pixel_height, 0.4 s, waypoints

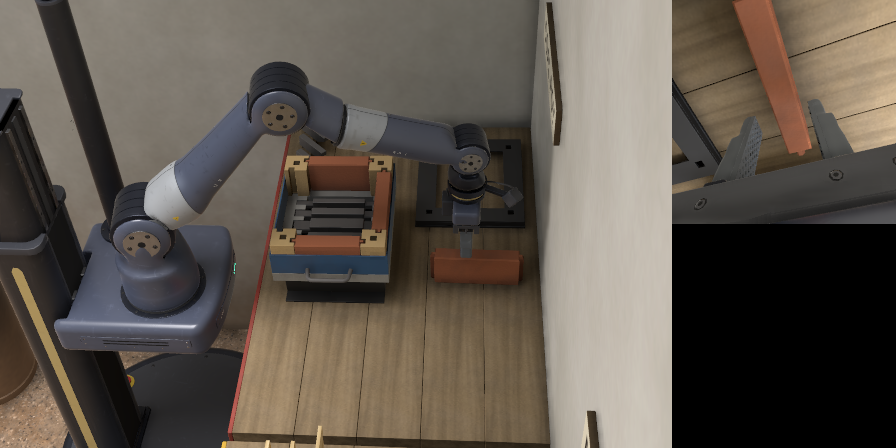R 134 1361 1340, 0 100 1, -12 1 -99, 46. Base. Camera 1465, -6 69 72, 100 8 0

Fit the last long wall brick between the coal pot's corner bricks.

R476254067500500500500 B500500500
